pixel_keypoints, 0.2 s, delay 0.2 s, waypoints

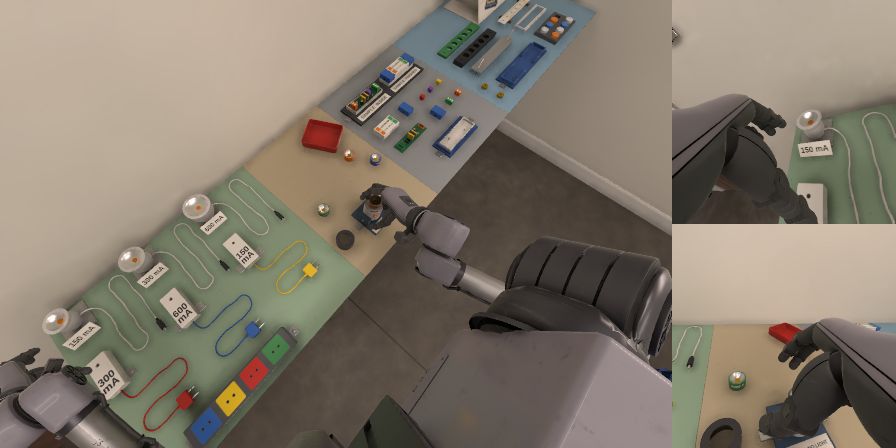R 91 -35 708, -52 23 82, -20 -97 14, 67, tips 15 6 125, 24 87 126, 5 88 126, -11 40 66, -27 38 59. L -599 302 565, -12 22 97, 96 29 5, 96, tips 15 12 123, 26 -105 124, 5 -106 125, -16 -106 122, -40 -102 103. Base. Camera 793, 0 -36 -93

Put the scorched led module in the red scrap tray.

R574464512536499503540449513t500500500i500501500m500501500r500500500l500500500 L160739500 B500500500
